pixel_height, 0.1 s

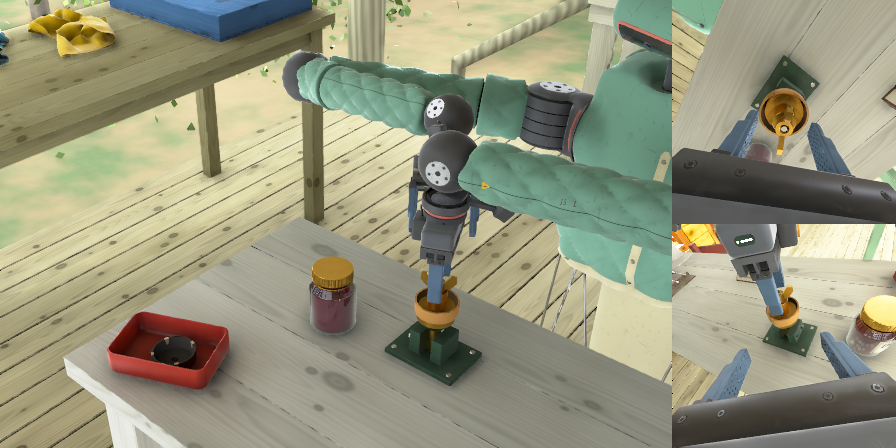R 177 734 1167, -11 56 -82, -99 0 13, 89. L 160 754 1040, 0 100 0, -30 0 -95, 63. Camera 902, 0 53 85, 100 0 0

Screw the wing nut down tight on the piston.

R441225167500500500500 L438281147500500500500
